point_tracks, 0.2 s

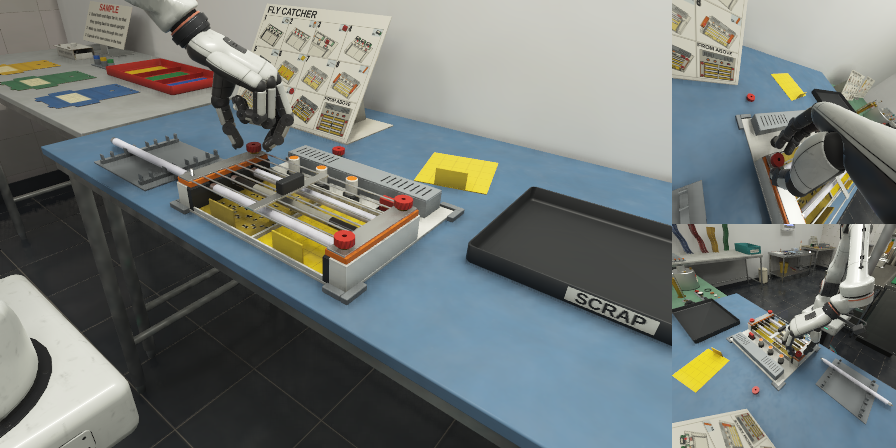R -152 -158 841, -1 86 51, 100 0 3, 35, tips 21 38 176, 34 95 178, 9 94 178, -14 57 93, -30 55 85. Base. Camera 380, 1 -86 -50
0: (246.8, 70.2, 0.780)
1: (237.1, 137.3, 0.840)
2: (267.3, 137.4, 0.842)
3: (0.021, 0.038, 0.176)
4: (0.034, 0.095, 0.178)
5: (0.009, 0.094, 0.178)
6: (-0.014, 0.057, 0.093)
7: (-0.030, 0.055, 0.085)
base: (0.000, 0.000, 0.000)

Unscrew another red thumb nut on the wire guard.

0: (247.4, 70.2, 0.783)
1: (239.7, 135.5, 0.851)
2: (265.8, 139.7, 0.833)
6: (-0.014, 0.058, 0.093)
7: (-0.030, 0.055, 0.084)
